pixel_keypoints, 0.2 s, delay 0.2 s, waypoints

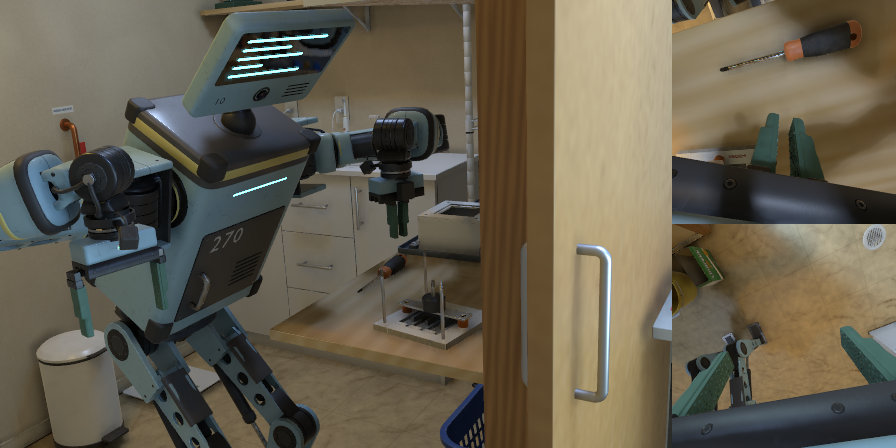R -306 131 1041, 8 96 26, -70 24 -68, 110. L 134 16 1535, 7 96 26, 87 -19 45, 12. Base. Camera 542, -7 -96 -26

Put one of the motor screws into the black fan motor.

R277513499 L565419538575497530561498544 B500500500
